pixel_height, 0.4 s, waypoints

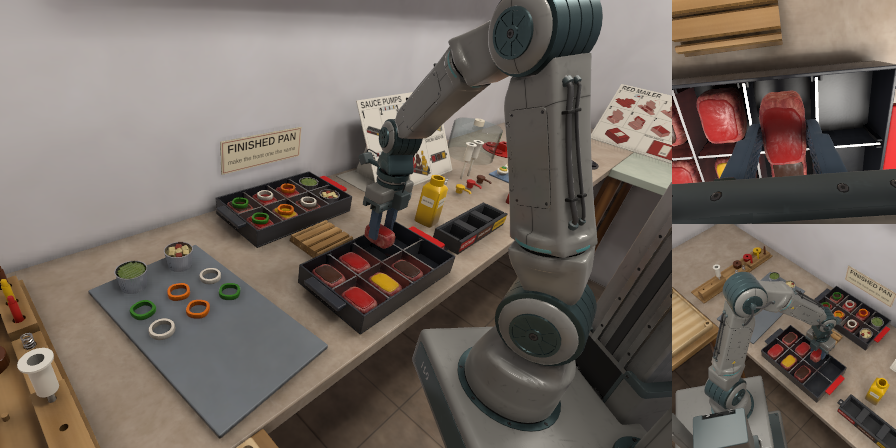R 162 488 777, 0 100 0, 72 0 69, 42. Base. Camera 578, 6 53 85, 99 -12 0

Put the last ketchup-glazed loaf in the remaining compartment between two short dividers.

R379238068500500500498 B500500500
